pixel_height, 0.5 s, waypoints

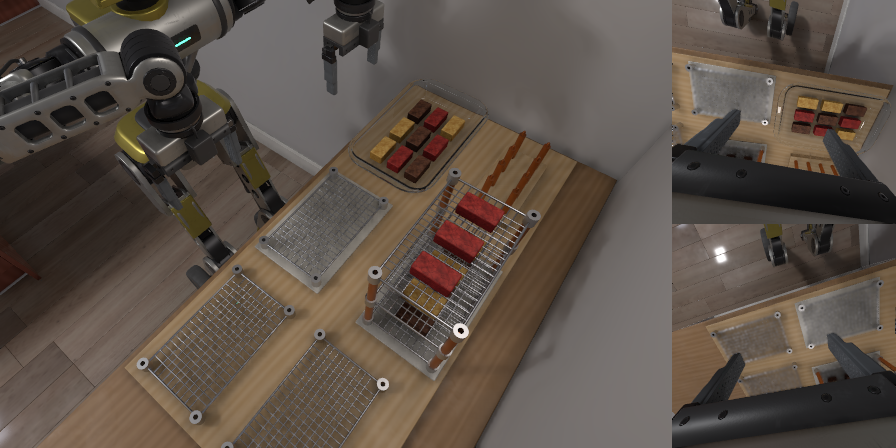R -213 508 403, 0 100 0, 67 0 74, 110. L 26 520 673, 0 100 0, 67 0 74, 110. Base. Camera 828, -1 85 53, 100 1 0

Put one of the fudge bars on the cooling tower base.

R205177320500500500500 L352071308500500500500 B511499390
